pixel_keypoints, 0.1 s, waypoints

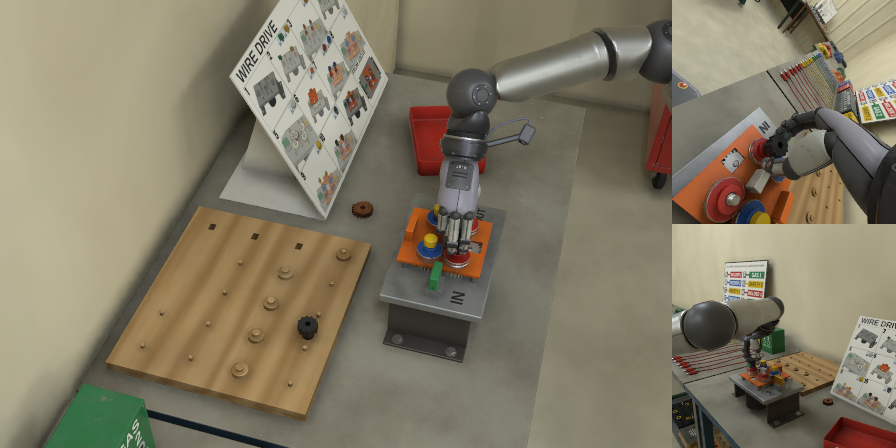R 176 16 1303, 0 71 71, -22 69 -69, 35, tips 13 15 104, 20 63 105, 6 63 105, -8 34 55. Base. Camera 1075, 1 -71 -70

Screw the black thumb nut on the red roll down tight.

R630422499609498497634536499t500500500i500499500m500499500r500500500 B500500500
